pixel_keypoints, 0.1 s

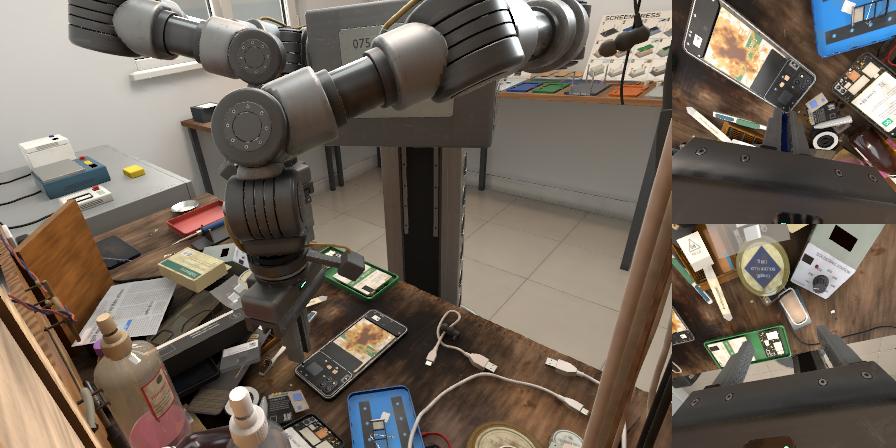R -82 5 723, 11 88 47, -68 -27 68, 88. L -49 162 526, 12 88 47, -41 47 -78, 8. Base. Camera 425, -11 -88 -47

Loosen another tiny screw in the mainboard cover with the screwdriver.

R442409500 L447573503463692507462675499 B500500500
